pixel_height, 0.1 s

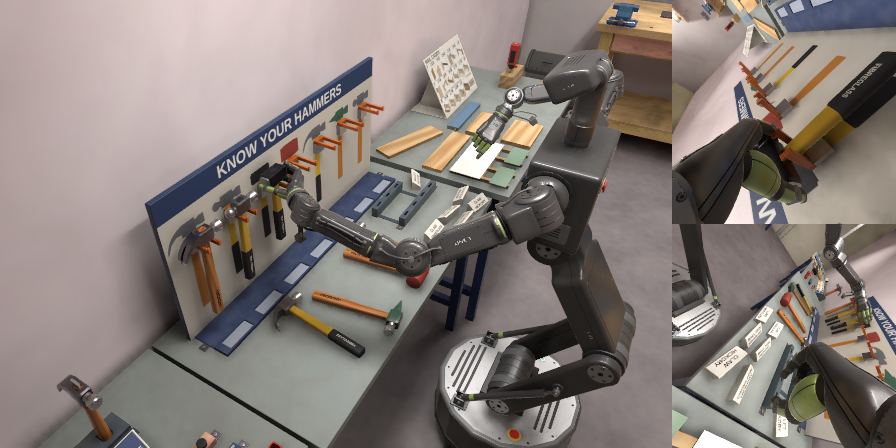R 514 986 1642, -29 94 19, -53 0 -85, 17, tips 15 25 124, 16 69 125, 6 44 75, -10 40 66, -21 39 60. L -201 826 1245, -83 -1 55, -55 -15 -83, 80, tips 17 -2 126, 23 -95 127, 4 -98 126, -12 -96 122, -27 -93 108. Base. Camera 1186, -1 62 78, 100 2 0

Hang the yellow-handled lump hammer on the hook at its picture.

R480152200500500500499t500500500i500500500m500500500r500500499l500500500 L272182353500501502485t490482500i501499500m499516499r500511501l502503501
